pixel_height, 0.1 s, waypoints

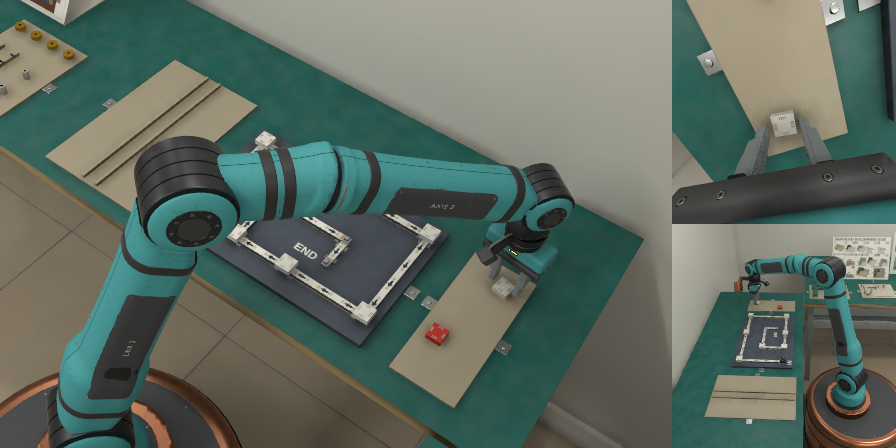R 375 1150 816, 0 100 0, -74 0 67, 39. Camera 1179, 5 78 63, 100 -7 0

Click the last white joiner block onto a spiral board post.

R504284015500503500500
